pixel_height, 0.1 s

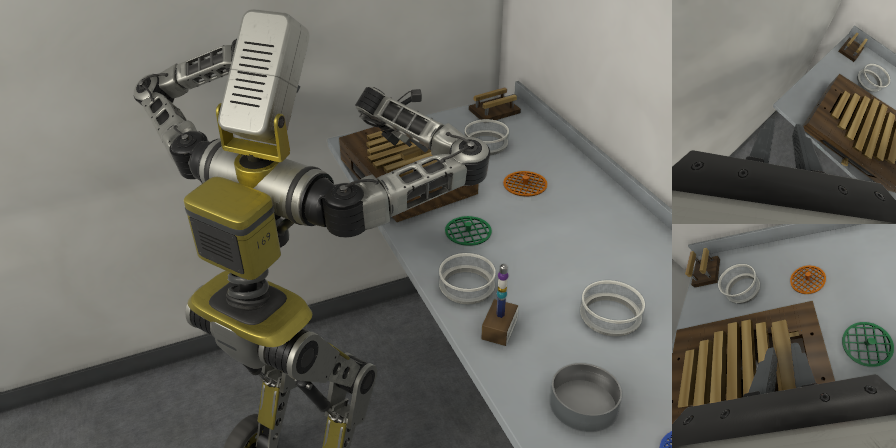R 133 1012 1628, 58 77 28, 43 0 -90, 21. L -202 924 1829, 44 74 51, 76 0 -65, 26. Base. Camera 1174, -5 61 79, 100 8 0

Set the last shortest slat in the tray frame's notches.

R421143161500500500479 L289085249500500500500 B490500485
